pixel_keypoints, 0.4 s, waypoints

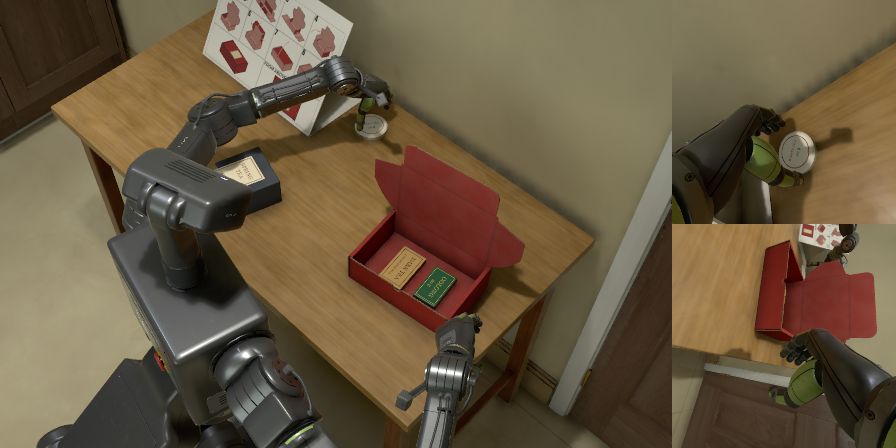R 252 239 1555, 59 32 74, -31 -76 57, 50, tips 15 14 124, 21 79 125, 4 79 125, -12 80 122, -27 82 109. L 89 -262 2003, 0 60 80, -64 61 -46, 80, tips 15 1 124, 21 -94 125, 4 -94 125, -13 -95 121, -28 -96 107. Base. Camera 1497, -1 -60 -80

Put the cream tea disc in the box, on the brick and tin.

R601670500641712501627668499t500500500i500499500m500499500r500500499l500500500 L538287505523360504549323506t500500500r500500501 B500500499
